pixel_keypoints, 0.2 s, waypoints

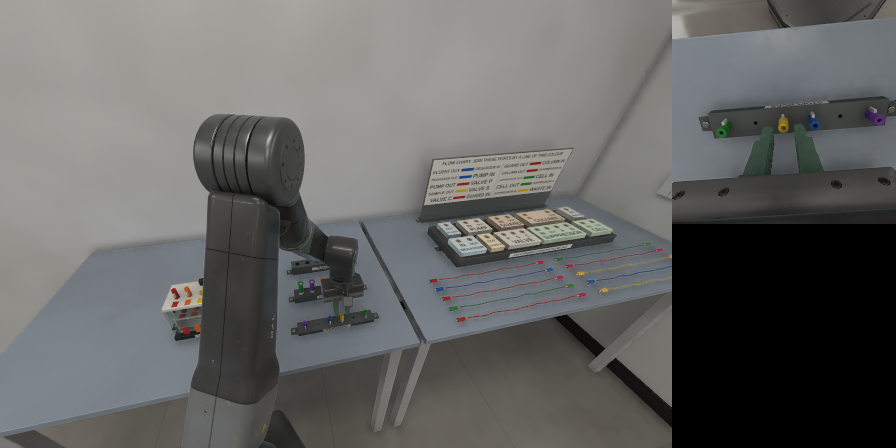R 17 255 751, 0 83 56, -98 12 -17, 22. Base. Camera 691, 0 -83 -56

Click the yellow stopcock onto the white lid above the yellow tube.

R505587505
